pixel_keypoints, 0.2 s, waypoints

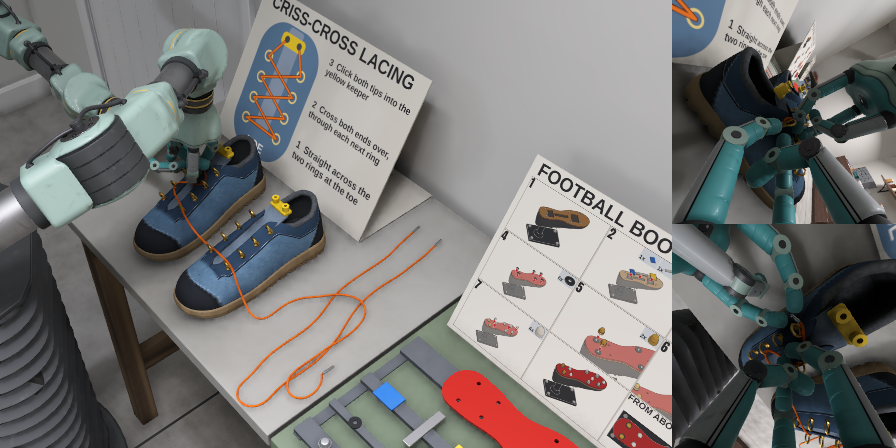R -244 -89 1373, -16 66 73, 92 36 -12, 14, tips 0 24 113, 9 4 147, -9 5 147. L -256 -118 1415, 84 47 -29, 10 -65 -76, 18, tips 0 -28 100, 11 -5 147, -11 -6 146. Base. Camera 1000, 0 -72 -70

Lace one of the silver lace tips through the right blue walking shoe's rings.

R357341503344414503366428502t500500498i510507505m500500500 L299352497353389504352410500t500500501i500500500m500500500 B500500500
